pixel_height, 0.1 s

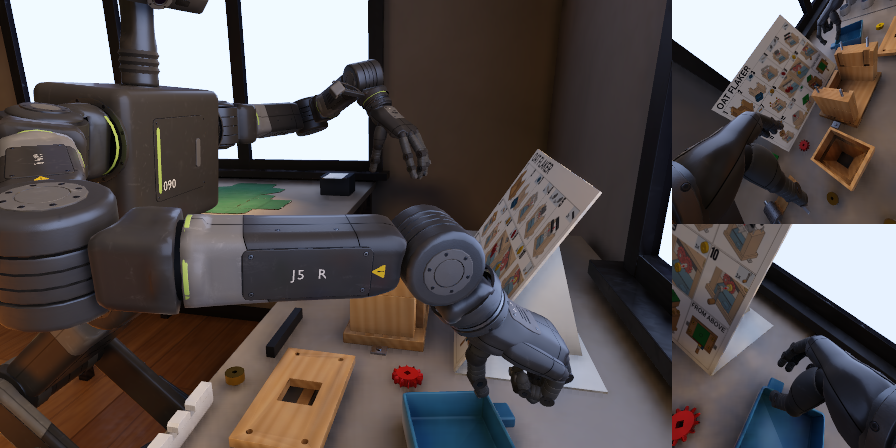R 184 317 427, 0 97 26, 100 0 0, 38, tips 15 20 124, 24 74 125, 6 74 125, -10 40 66, -22 39 60. L 121 157 957, -1 100 0, -69 -1 72, 96, tips 15 12 123, 21 -106 124, 4 -106 125, -13 -107 122, -28 -104 102. Base. Camera 377, -1 28 96, 100 2 0

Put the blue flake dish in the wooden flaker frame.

R504399042501499500501t500500500i500500500m500500500r500500500l500500500 L393169220 B500500500
